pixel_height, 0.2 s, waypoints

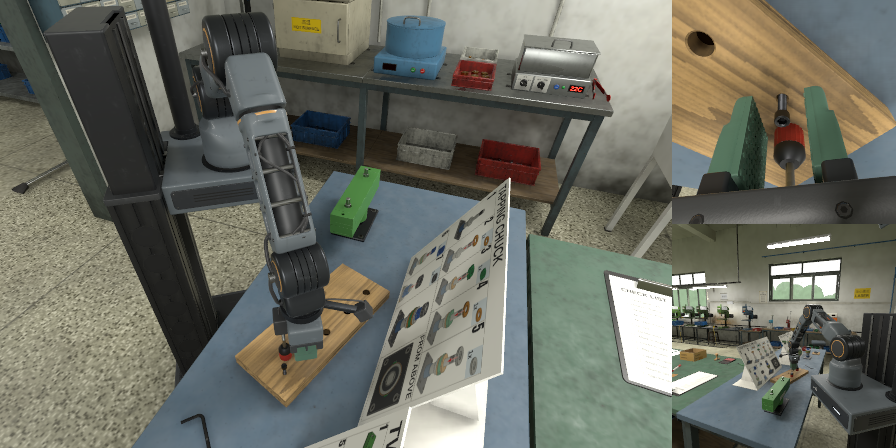R -49 593 395, 0 100 0, 19 0 -98, 28. Base. Camera 645, 1 63 78, 100 -1 0

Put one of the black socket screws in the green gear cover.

R304343052500501499472 B500500500
